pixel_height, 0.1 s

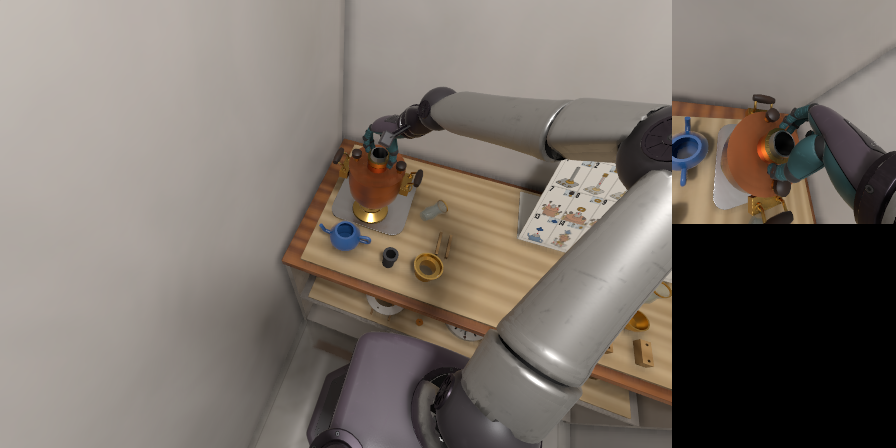R 113 591 558, 0 100 0, -60 0 80, 59, tips 15 10 125, 24 83 125, 6 83 126, -10 40 66, -21 39 60. Base. Camera 857, 0 86 51, 100 0 0

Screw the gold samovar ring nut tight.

R379154265500501500496t500504500i500501500m500499500r500500500l500500500 B500500500
